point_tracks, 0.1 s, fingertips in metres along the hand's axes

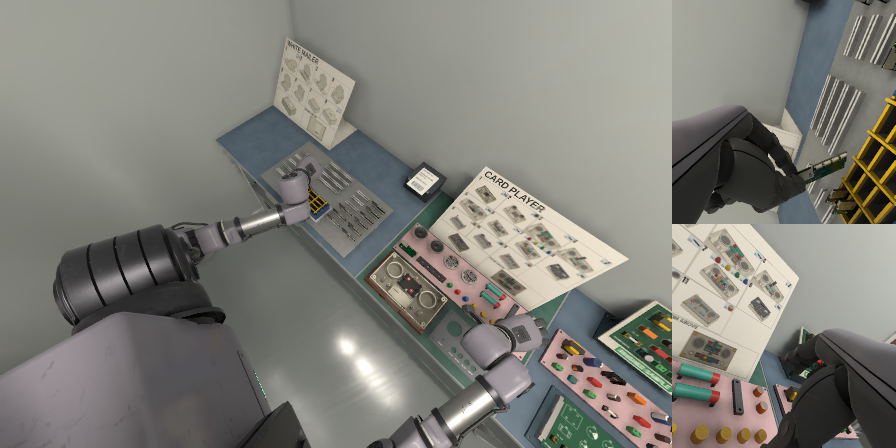R 488 284 674, 39 37 84, 89 -40 -24, 96, tips 15 -12 123, 26 105 124, 5 106 125, -16 106 122, -40 102 103. L -111 -178 863, -42 -15 90, -76 59 -26, 0, tips 23 -38 125, 21 -53 124, 5 -36 73, -11 -33 67, -26 -32 63. Base. Camera 869, 0 -43 -90
0: (520.2, 323.6, 0.572)
1: (487.6, 330.2, 0.687)
2: (531.3, 317.9, 0.660)
3 thumb: (0.015, -0.012, 0.123)
4 index: (0.026, 0.105, 0.124)
5 middle: (0.005, 0.106, 0.125)
6 ring: (-0.016, 0.106, 0.122)
7 little: (-0.040, 0.102, 0.103)
10: (315.6, 171.9, 0.755)
11: (301.8, 174.9, 0.860)
12: (306.3, 171.9, 0.865)
13 thumb: (0.023, -0.038, 0.125)
14 index: (0.021, -0.053, 0.124)
15 middle: (0.005, -0.036, 0.073)
16 ring: (-0.011, -0.033, 0.067)
17 little: (-0.026, -0.032, 0.063)
base: (0.000, 0.000, 0.000)

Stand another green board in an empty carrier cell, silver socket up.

0: (520.2, 323.6, 0.572)
1: (487.7, 330.2, 0.687)
2: (531.5, 317.9, 0.660)
10: (309.2, 179.7, 0.772)
11: (291.4, 173.1, 0.859)
12: (296.0, 170.2, 0.865)
13 thumb: (0.023, -0.045, 0.122)
14 index: (0.021, -0.047, 0.122)
15 middle: (0.005, -0.035, 0.073)
16 ring: (-0.011, -0.032, 0.067)
17 little: (-0.025, -0.032, 0.062)
